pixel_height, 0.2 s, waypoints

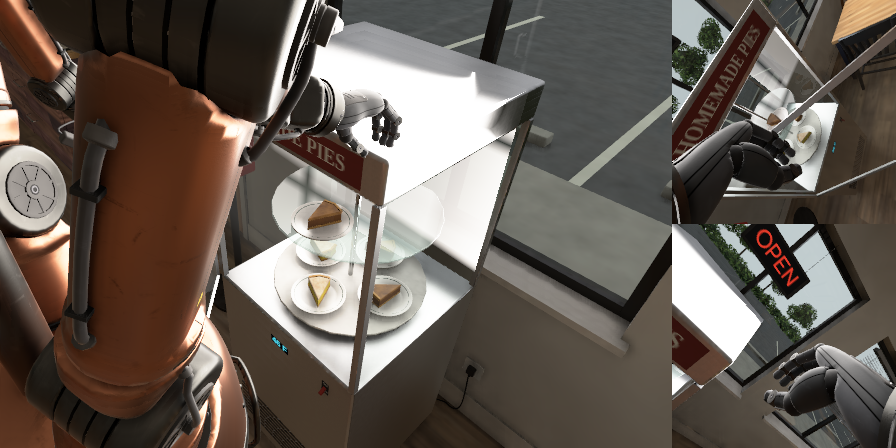R 66 313 582, 37 89 28, 69 -46 55, 16, tips 13 25 105, 18 53 105, 4 54 105, -11 54 102. L -357 528 795, -3 100 -1, -96 -3 -28, 9, tips 13 -28 104, 17 -51 105, 3 -50 105, -11 -51 102. Camera 1077, 4 62 78, 100 -6 0

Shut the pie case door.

R371142763500500500501m500500500 L150175549501503499502t500500500i500500499m500497501r500500500
